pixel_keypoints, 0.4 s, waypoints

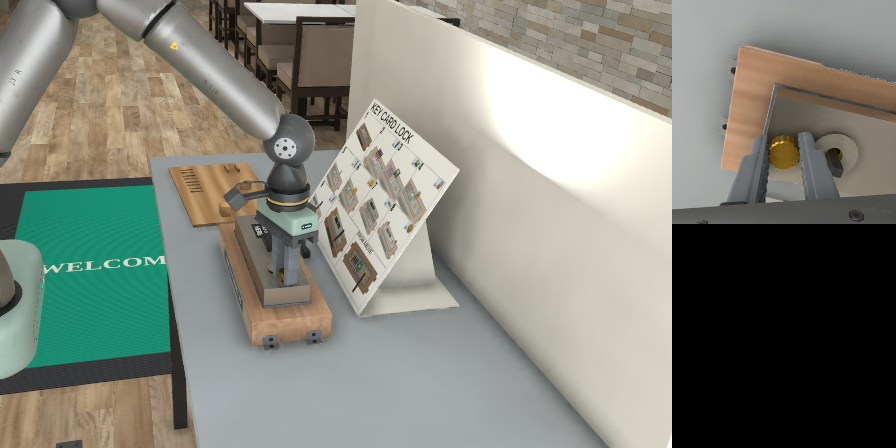R -82 78 1133, -5 90 43, -58 -38 72, 23. Base. Camera 656, 6 -90 -43

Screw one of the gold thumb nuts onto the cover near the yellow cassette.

R450470501459582496440560506
